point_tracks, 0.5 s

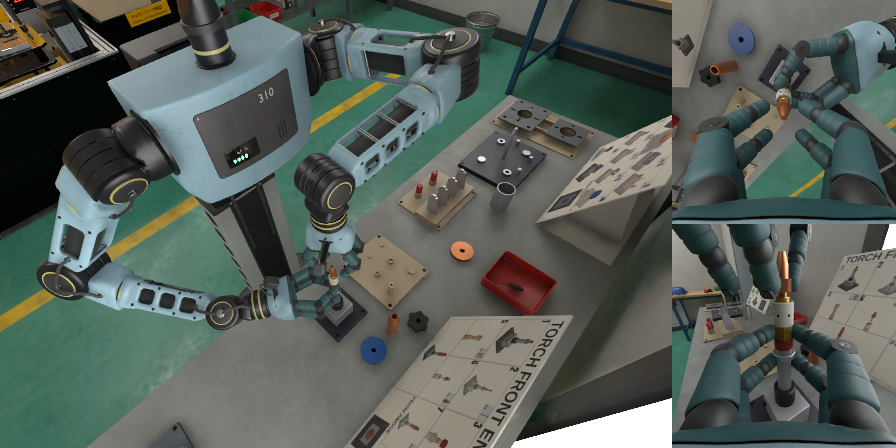R -7 132 710, 98 -21 8, 21 77 -60, 10, tips 18 -14 131, 19 13 130, -19 13 131, -19 -13 131. L -3 75 666, 6 60 79, -98 -12 17, 28, tips 19 22 131, 19 -22 131, -19 -21 131, -19 21 131. Base. Camera 782, -6 -60 -79
0: (274.6, 299.6, 0.701)
1: (330.4, 280.3, 0.719)
2: (333.3, 293.1, 0.701)
3: (0.018, -0.014, 0.131)
4: (0.019, 0.013, 0.130)
5: (-0.019, 0.013, 0.131)
6: (-0.019, -0.013, 0.131)
10: (328.8, 224.2, 0.571)
11: (321.3, 259.6, 0.670)
12: (345.5, 263.1, 0.662)
13: (0.019, 0.022, 0.131)
14: (0.019, -0.022, 0.131)
15: (-0.019, -0.021, 0.131)
16: (-0.019, 0.021, 0.131)
base: (0.000, 0.000, 0.000)

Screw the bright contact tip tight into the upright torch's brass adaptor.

0: (273.7, 299.5, 0.700)
1: (330.0, 282.4, 0.716)
2: (332.0, 290.9, 0.704)
3: (0.019, 0.009, 0.120)
4: (0.018, -0.026, 0.101)
5: (-0.019, -0.027, 0.100)
6: (-0.019, 0.029, 0.094)
10: (316.0, 229.7, 0.565)
11: (316.9, 276.6, 0.648)
12: (327.6, 256.3, 0.674)
14: (0.019, -0.023, 0.131)
15: (-0.019, -0.021, 0.130)
16: (-0.019, 0.022, 0.131)
